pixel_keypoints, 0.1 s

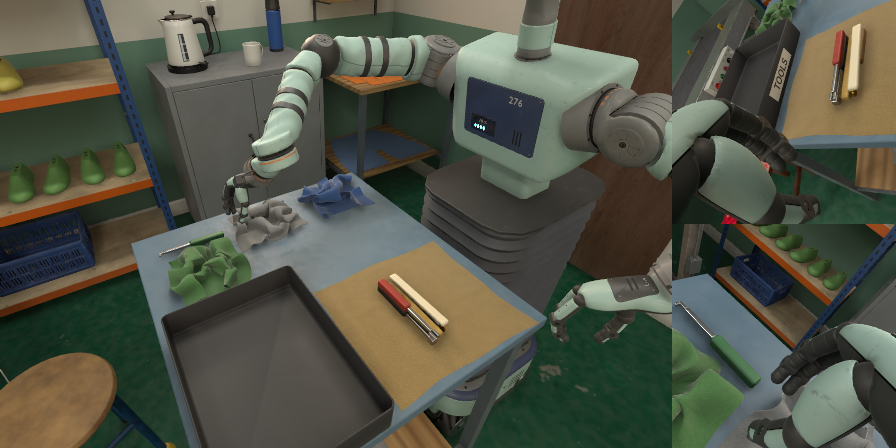R -224 -22 837, -18 88 43, -70 -43 57, 32, tips 12 17 105, 18 62 105, 4 62 105. L 322 142 490, 0 80 61, 97 14 -19, 31, tips 13 -18 104, 17 -61 106, 4 -61 106. Base. Camera 576, -1 -80 -60

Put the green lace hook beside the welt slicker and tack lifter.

R390410513391492511380475520t500500500i500500500m500500500 L785560500762665501724654499t500500500i500500499m500500500 B500500500
